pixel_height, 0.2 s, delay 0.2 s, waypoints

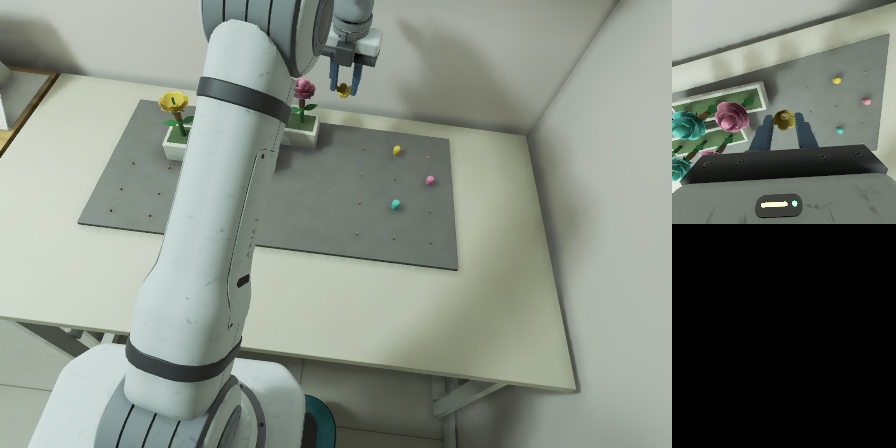R 62 553 683, 0 100 0, 97 0 -25, 31. Base. Camera 738, 7 84 54, 100 -8 0

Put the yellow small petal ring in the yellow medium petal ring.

R293063235500497500498 B500500500
